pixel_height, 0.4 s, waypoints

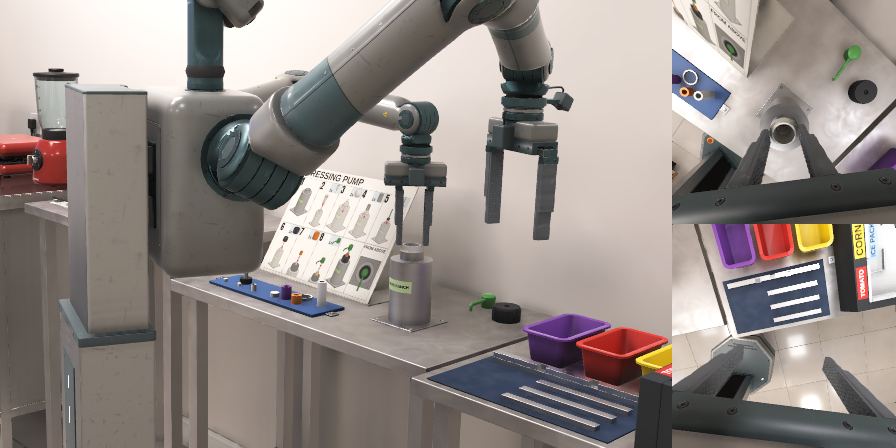R 295 284 1506, 0 100 0, 39 0 -92, 128. L 175 419 2014, 0 100 0, 100 0 1, 45. Base. Camera 602, 0 19 98, 100 -3 0

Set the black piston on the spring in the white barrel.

R515223318500500500500 L407231197500500500500 B500500500
